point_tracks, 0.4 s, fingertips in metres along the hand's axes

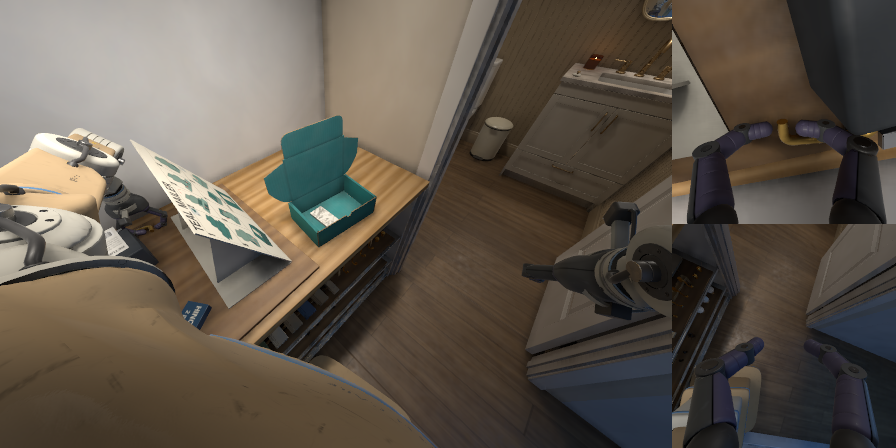R 359 93 349, 43 26 86, 86 18 -48, 47, tips 0 -32 146, 0 31 147. L -587 23 716, -2 63 78, -84 41 -36, 24, tips 0 21 130, 0 -20 131. Base. Head 32 49. Camera 570, 0 -65 -76
0: (615.4, 278.8, 0.245)
1: (537.4, 276.1, 0.365)
2: (595.3, 289.3, 0.333)
3 thumb: (0.000, -0.032, 0.146)
4 index: (0.000, 0.031, 0.147)
10: (124.8, 204.0, 0.623)
11: (143.5, 233.1, 0.709)
12: (159.1, 227.3, 0.724)
13 thumb: (0.000, 0.021, 0.130)
14 index: (0.000, -0.020, 0.131)
base: (0.000, 0.000, 0.000)
head: (0.552, 0.858)

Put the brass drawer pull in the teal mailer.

0: (615.4, 278.8, 0.246)
1: (537.3, 276.1, 0.365)
2: (595.5, 289.3, 0.333)
4 index: (0.000, 0.032, 0.147)
10: (125.1, 204.8, 0.625)
11: (145.5, 233.1, 0.711)
12: (157.5, 228.6, 0.724)
13 thumb: (0.000, 0.015, 0.130)
14 index: (0.000, -0.015, 0.130)
head: (0.550, 0.857)
